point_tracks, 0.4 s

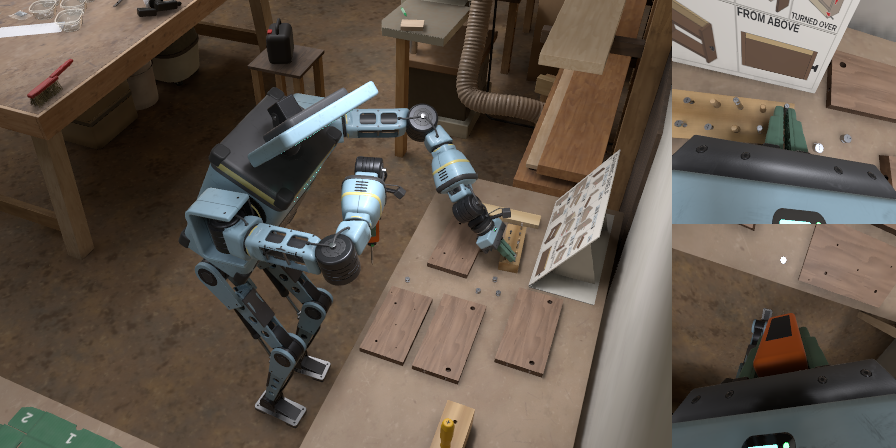R 101 7 1914, 6 73 68, 9 67 -73, 42. L 538 99 2036, 68 69 22, -42 63 -65, 5. Base. Camera 2312, -5 -73 -68
0: (368.9, 193.9, 1.833)
1: (368.7, 218.4, 1.937)
2: (371.4, 232.8, 1.892)
10: (485.5, 228.3, 2.009)
11: (509.2, 258.0, 2.028)
12: (511.2, 252.7, 2.044)
base: (0.000, 0.000, 0.000)

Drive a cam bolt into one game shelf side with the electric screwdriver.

0: (369.3, 193.6, 1.833)
1: (369.2, 219.3, 1.933)
2: (371.5, 231.4, 1.895)
10: (487.3, 229.1, 2.012)
11: (511.0, 258.1, 2.034)
12: (512.5, 253.8, 2.047)
